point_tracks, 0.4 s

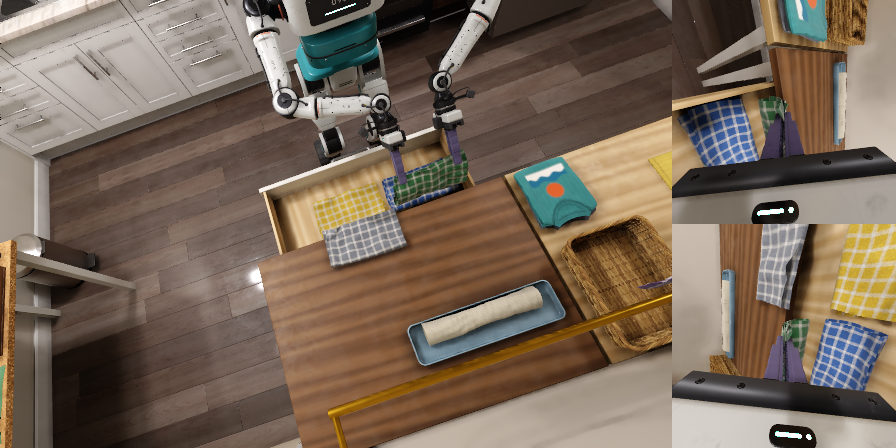R 224 -149 1212, 32 89 33, -9 -32 94, 4. L 407 -215 1207, 32 89 33, 9 32 -94, 4. Base. Camera 1976, -14 -34 -93
0: (391.9, 144.9, 1.172)
1: (402.3, 179.7, 1.200)
2: (400.4, 178.3, 1.223)
10: (448.2, 124.4, 1.168)
11: (457.3, 159.8, 1.196)
12: (454.4, 158.8, 1.219)
base: (0.000, 0.000, 0.000)

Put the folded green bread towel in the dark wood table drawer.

0: (392.0, 147.8, 1.185)
1: (401.9, 181.9, 1.219)
2: (400.0, 180.2, 1.241)
10: (447.7, 127.5, 1.181)
11: (456.0, 162.3, 1.215)
12: (453.3, 161.0, 1.236)
